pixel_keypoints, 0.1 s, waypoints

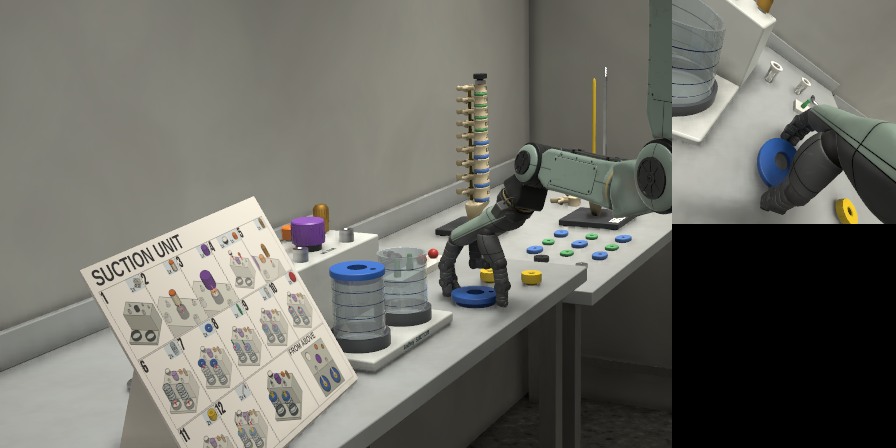R 244 117 1953, 4 98 22, -70 -13 70, 90, tips 19 1 149, 31 111 150, 8 110 150, -13 49 80. Base. Camera 568, -4 -98 -22

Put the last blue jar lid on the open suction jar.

R637499500661606501615592499t500504500i500495500m500493500r500500500 B499500500
